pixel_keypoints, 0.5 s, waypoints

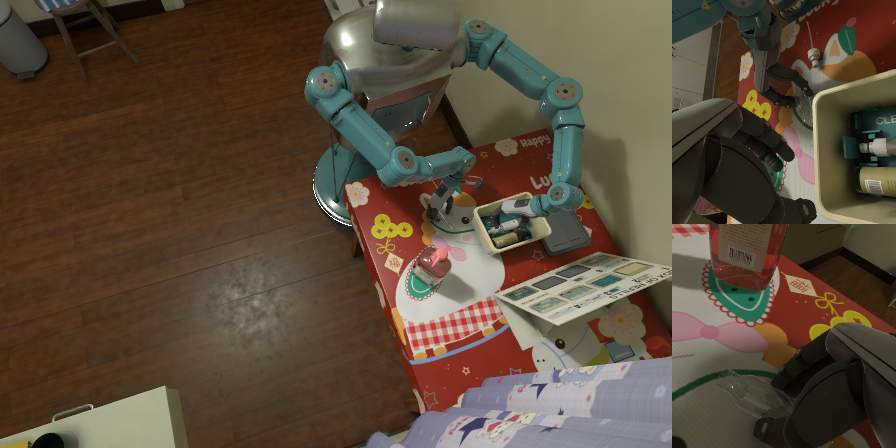R 374 -32 1503, 26 57 78, -84 53 -11, 28, tips 15 24 125, 21 67 126, 4 67 126. L 533 7 1324, 3 66 75, 86 36 -35, 41, tips 15 -19 125, 21 -75 126, 4 -75 125. Base. Camera 2061, 3 -38 -93

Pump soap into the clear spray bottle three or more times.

R599449458608475458602484460t501516496i500489497m500496498 L678458497671503502651496486t500500500i500500500m500500500 B499500500
